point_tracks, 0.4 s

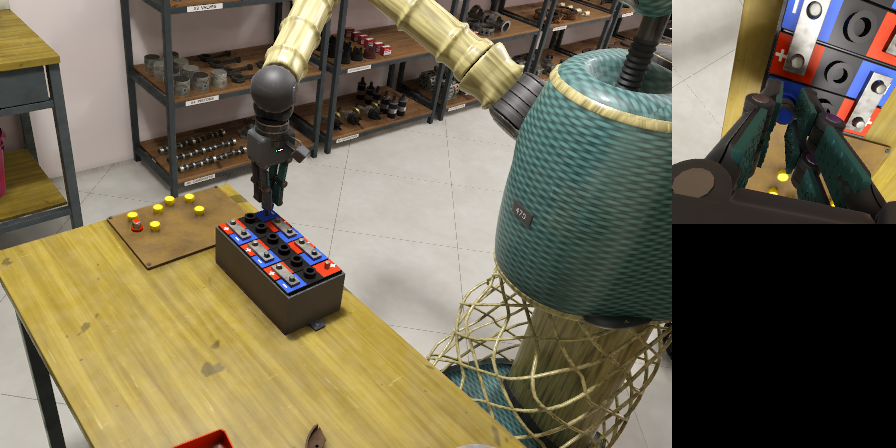R -139 -60 1276, -11 81 57, -77 29 -57, 14. Base. Camera 835, 11 -81 -57
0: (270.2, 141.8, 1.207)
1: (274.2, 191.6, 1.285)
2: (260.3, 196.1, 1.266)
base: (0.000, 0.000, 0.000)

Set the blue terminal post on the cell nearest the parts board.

0: (269.6, 145.7, 1.211)
1: (270.7, 196.1, 1.285)
2: (262.7, 198.7, 1.274)
